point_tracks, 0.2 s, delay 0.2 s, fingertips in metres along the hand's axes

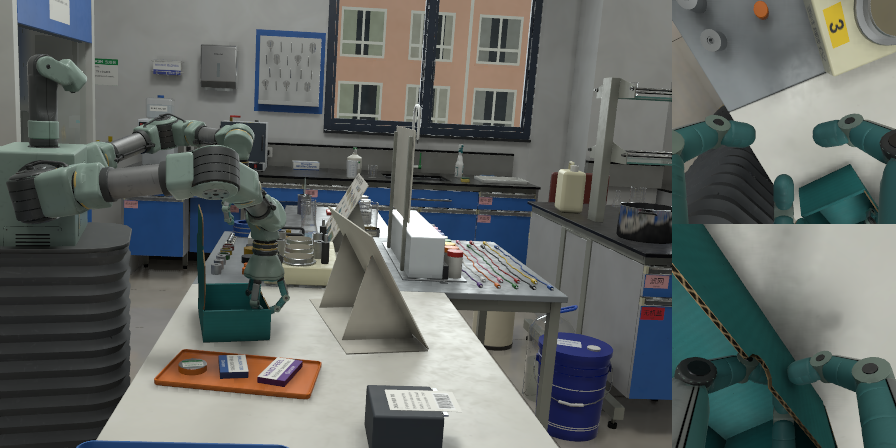R -175 216 1627, -5 98 17, 68 16 -72, 6, tips 0 -12 133, 10 6 133, -8 4 133. L -287 -5 1969, -5 98 17, 98 2 18, 52, tips 0 34 135, 29 -17 135, -29 -17 135. Base. Camera 1389, 5 -98 -17
0: (263.6, 264.4, 1.607)
1: (258.7, 311.8, 1.636)
2: (265.2, 314.6, 1.618)
3 thumb: (0.000, -0.012, 0.133)
4 index: (0.010, 0.006, 0.133)
5 middle: (-0.008, 0.004, 0.133)
10: (237.1, 180.2, 1.948)
11: (248.4, 221.6, 1.975)
12: (223.5, 221.1, 1.963)
13 thumb: (0.000, 0.034, 0.135)
14 index: (0.029, -0.017, 0.135)
15 middle: (-0.029, -0.017, 0.135)
base: (0.000, 0.000, 0.000)

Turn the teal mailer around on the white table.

0: (263.7, 264.4, 1.607)
1: (259.5, 312.2, 1.634)
2: (264.5, 314.3, 1.620)
3 thumb: (0.000, -0.006, 0.133)
4 index: (0.009, 0.005, 0.132)
5 middle: (-0.005, 0.003, 0.132)
10: (237.0, 180.2, 1.949)
11: (248.4, 221.6, 1.975)
12: (223.4, 221.1, 1.963)
15 middle: (-0.029, -0.016, 0.135)
